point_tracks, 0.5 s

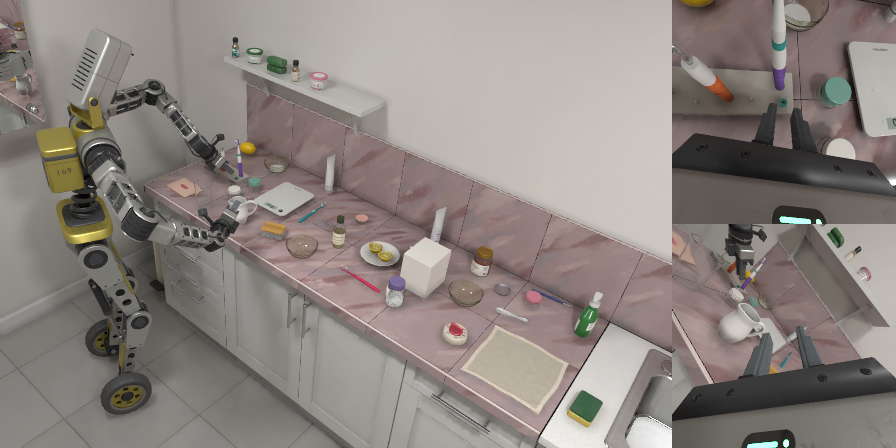R -365 -59 2054, 19 -55 81, 49 -66 -57, 34. L -458 -233 2452, 45 42 79, 63 49 -61, 21. Base. Camera 1325, 8 -82 -57
0: (221.9, 225.3, 1.957)
1: (230.7, 211.7, 2.069)
2: (236.5, 201.6, 2.039)
10: (211.1, 154.5, 2.357)
11: (230.8, 170.9, 2.439)
12: (226.0, 166.8, 2.464)
base: (0.000, 0.000, 0.000)

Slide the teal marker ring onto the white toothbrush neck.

10: (211.7, 155.4, 2.361)
11: (231.4, 171.7, 2.444)
12: (226.6, 167.6, 2.468)
